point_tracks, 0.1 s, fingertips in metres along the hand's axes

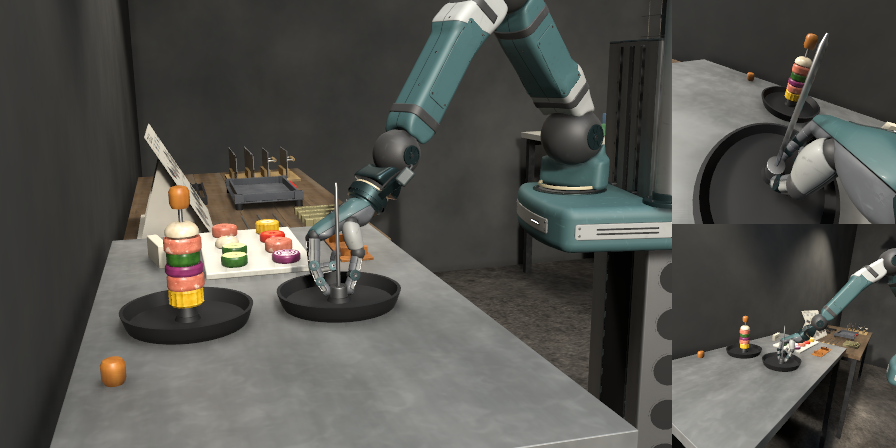R 1 92 1103, 8 97 -22, -99 5 -12, 9, tips 9 29 124, 15 62 125, 7 44 70. Base. Camera 1200, -3 -98 -21
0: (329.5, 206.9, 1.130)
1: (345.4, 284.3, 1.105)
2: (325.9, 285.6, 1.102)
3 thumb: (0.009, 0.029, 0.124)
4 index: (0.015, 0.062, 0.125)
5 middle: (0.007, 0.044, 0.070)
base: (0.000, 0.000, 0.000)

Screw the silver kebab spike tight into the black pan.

0: (329.4, 205.8, 1.129)
1: (347.8, 283.1, 1.105)
2: (323.0, 284.6, 1.101)
3 thumb: (0.017, 0.023, 0.125)
4 index: (0.014, 0.068, 0.125)
